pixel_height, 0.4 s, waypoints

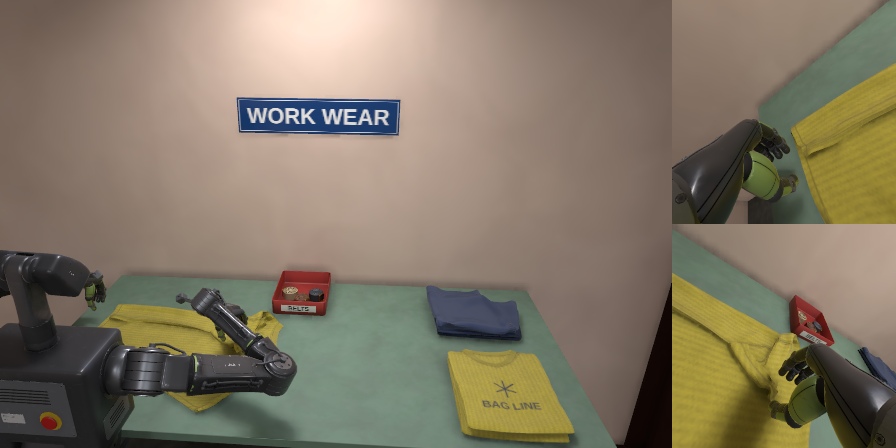R -341 905 1317, 0 99 10, 36 -10 93, 39, tips 15 20 124, 21 74 126, 4 74 125, -13 74 121, -27 76 109. L -825 894 1471, 1 100 7, -7 7 -99, 32, tips 15 -23 124, 21 -70 126, 4 -70 126, -13 -71 121, -27 -73 109. Base. Camera 994, 0 37 93, 100 0 0

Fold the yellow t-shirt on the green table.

R225328102494482499500t500500500i500501500m500500500r500500500l500500499 L097303094492499501499t500499500i500500500m500500500r500500500l500500500 B500500500
